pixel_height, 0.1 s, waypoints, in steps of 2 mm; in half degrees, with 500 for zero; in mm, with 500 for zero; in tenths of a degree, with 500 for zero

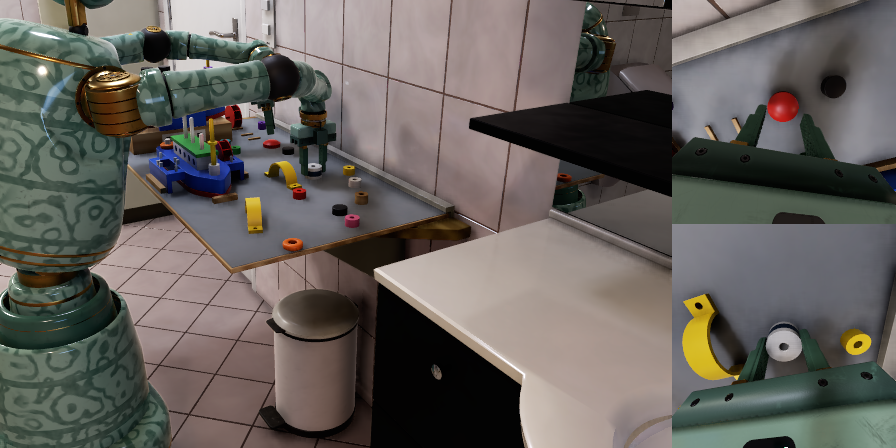R -50 536 1566, 0 100 0, 84 0 55, 43. L -185 501 1835, 13 99 1, 5 0 -100, 49. Base. Camera 1331, 1 40 91, 100 -2 0

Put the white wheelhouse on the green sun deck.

R312168397500501500497 L270127415500500500501 B500500500
